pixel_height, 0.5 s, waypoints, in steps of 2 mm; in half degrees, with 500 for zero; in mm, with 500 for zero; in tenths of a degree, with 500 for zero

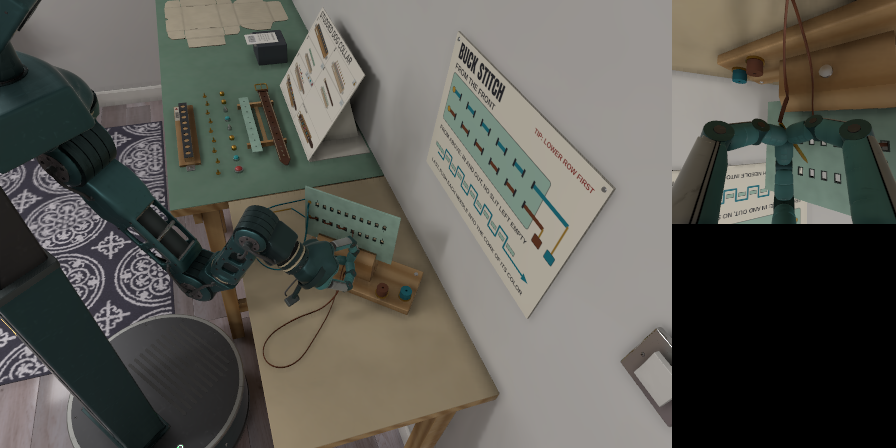R 65 760 589, 67 55 50, -32 -40 86, 0, tips 0 -5 137, 10 6 137, -6 3 137. Base. Camera 889, 3 74 67, 100 -4 0

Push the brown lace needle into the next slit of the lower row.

R355264048491509506504t500515488i483490484m518490483 B500500499
